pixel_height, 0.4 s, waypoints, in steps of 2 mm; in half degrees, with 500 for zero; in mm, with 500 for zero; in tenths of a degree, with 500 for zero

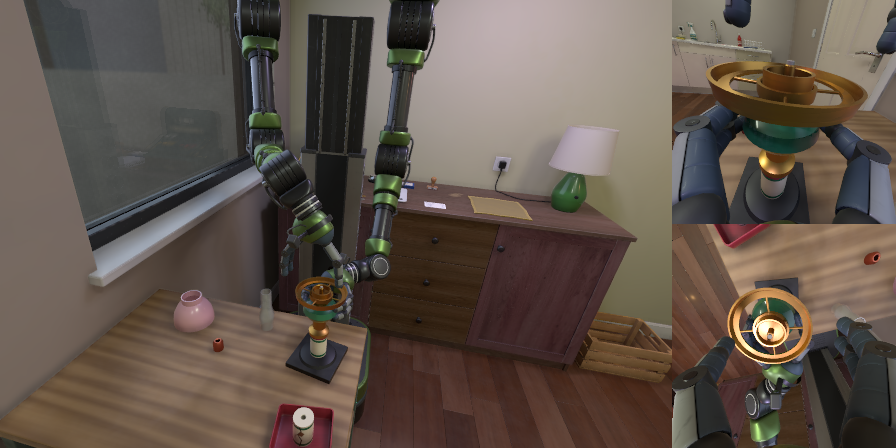R -29 410 632, 1 100 0, -92 1 39, 113, tips 0 -65 146, 12 65 148, -12 65 147. L -7 499 635, -36 1 -93, -93 -3 36, 67, tips 0 43 145, 12 -39 146, -12 -44 146. Base. Camera 1420, 2 41 91, 100 -6 0

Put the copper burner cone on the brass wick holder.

R268272500500521501469t500517500i500484500m500483499 L319305461500500500485t500459488i500530494m500537491 B500500500
